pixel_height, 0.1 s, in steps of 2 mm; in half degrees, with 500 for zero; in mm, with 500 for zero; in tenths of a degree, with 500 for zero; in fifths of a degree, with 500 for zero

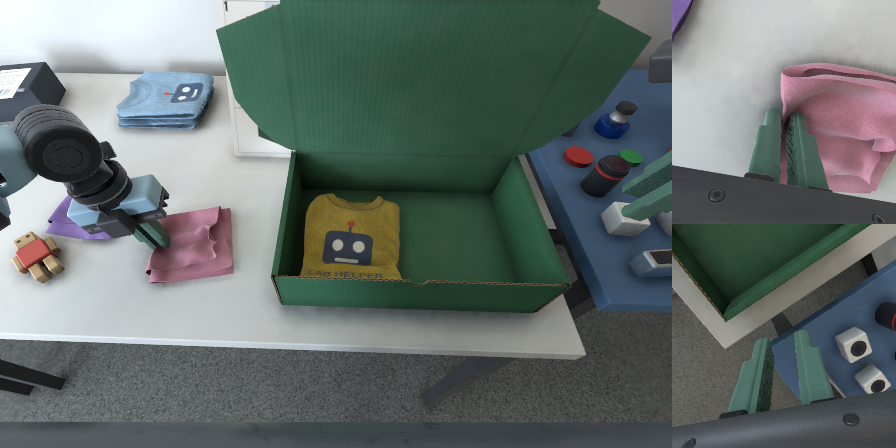R 322 268 226, -1 98 21, 35 -19 92, 19. L -295 462 296, 12 99 0, 97 -12 19, 7. Base. Head 0 54. Camera 1258, 0 81 58, 100 0 0

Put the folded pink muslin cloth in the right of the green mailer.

R639197495 L159240397500500500501 B500500500
